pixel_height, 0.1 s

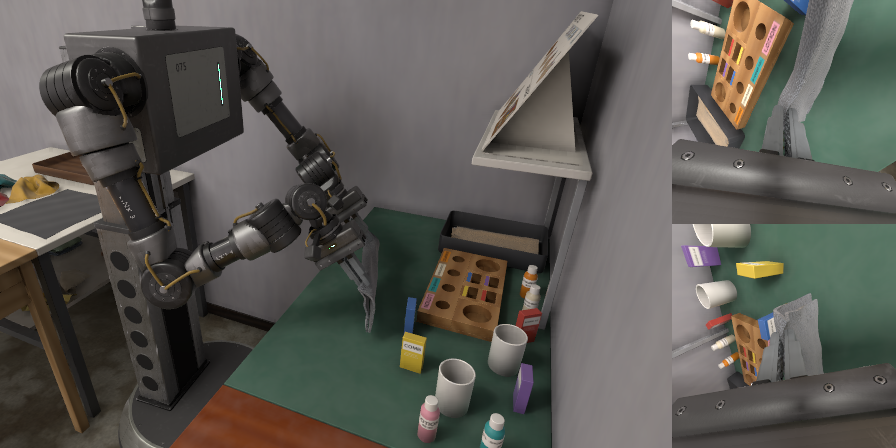R 62 523 766, 57 81 -14, -81 58 6, 4. L 83 522 953, 62 77 -17, -77 63 6, 4. Base. Camera 668, 1 45 89, 100 -1 0

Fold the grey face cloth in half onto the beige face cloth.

R362280145500500500496 L366237146500499500496 B500500567
